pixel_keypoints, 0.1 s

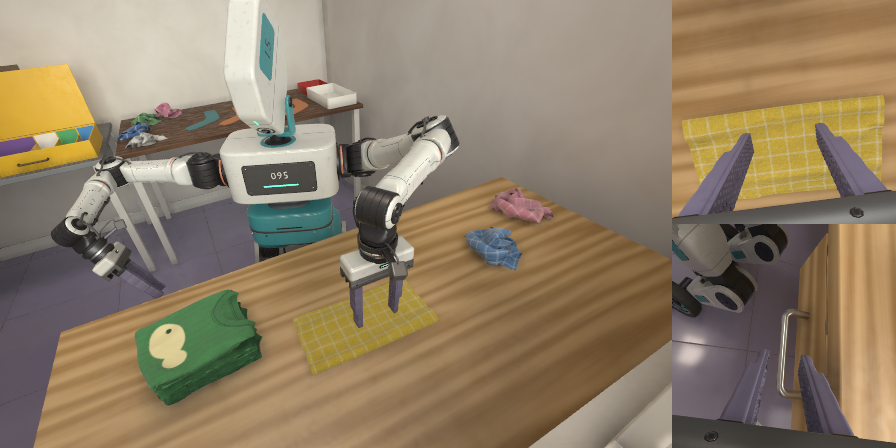R -508 190 936, 60 66 46, 36 29 -89, 34. L 83 183 678, 6 81 59, -91 28 -30, 71. Base. Camera 1450, -6 -81 -59

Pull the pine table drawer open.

R291567510329598505328609514 B500500500
